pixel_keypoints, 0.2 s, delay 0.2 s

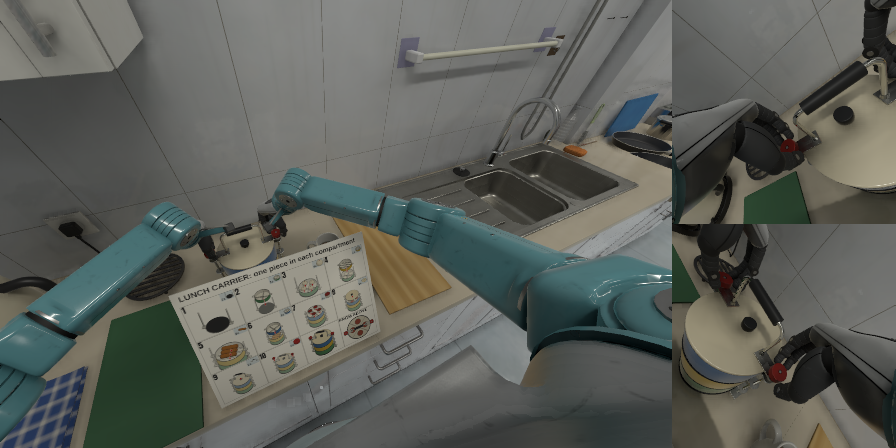R -174 22 687, 1 71 71, -75 -47 48, 25, tips 4 26 123, 25 66 125, 6 67 125. L -337 76 634, 1 71 70, 54 59 -60, 24, tips 22 -28 124, 25 -66 125, 5 -68 125. Base. Head -26 45. Camera 685, 0 -71 -70

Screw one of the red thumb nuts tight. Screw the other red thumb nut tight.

R430461501444513508434506493t511504501i499499501m501498501 L354492500377545510370537490t495500500i499499500m500502500 E500500
